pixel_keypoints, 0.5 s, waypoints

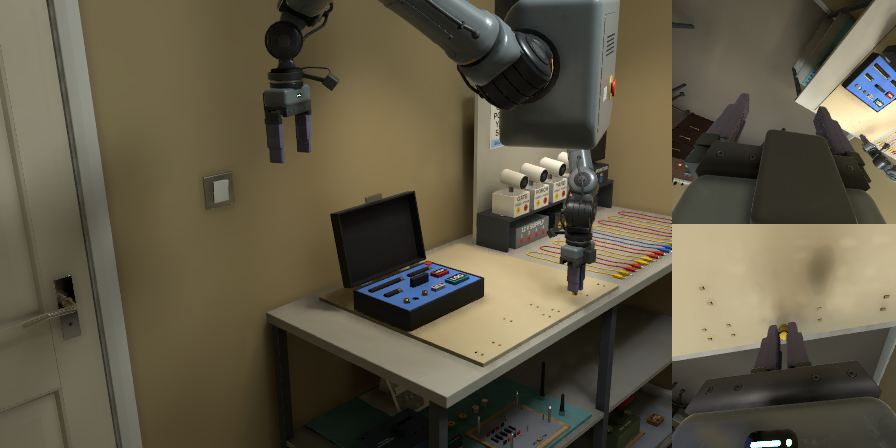R 650 169 1900, 4 95 30, 75 -23 63, 14. L -87 -141 1353, 4 96 29, 44 -28 85, 94. Base. Camera 803, -4 -96 -29

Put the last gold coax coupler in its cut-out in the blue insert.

R670519480666585482672580479 L450297500 B500500500
